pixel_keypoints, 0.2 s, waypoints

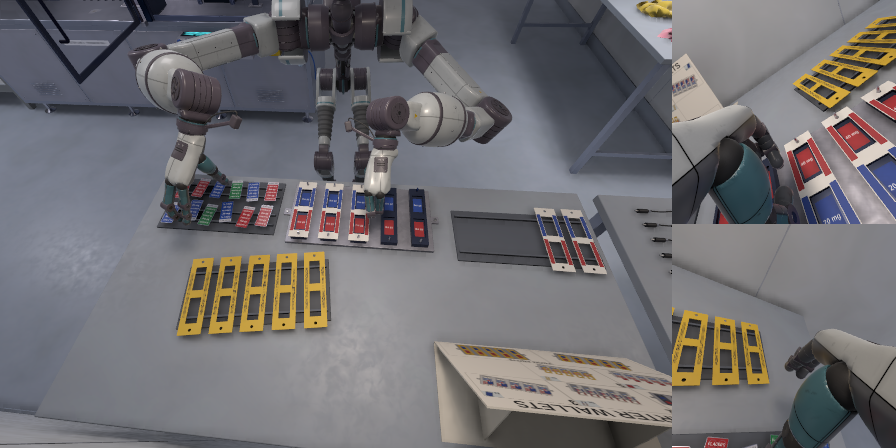R -336 -66 788, 3 56 82, -51 72 -47, 119, tips 21 -14 152, 30 130 154, 6 130 155. L 102 -47 878, 2 63 78, 9 -77 63, 13, tips 24 -34 134, 26 -82 136, 9 -54 92. Base. Camera 761, -3 -57 -82

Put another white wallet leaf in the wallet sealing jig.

R349409499387434499348489499t500500500i500500500m500500500 L564427483558469485558482485t500501500i500500500m500500500 B500500500
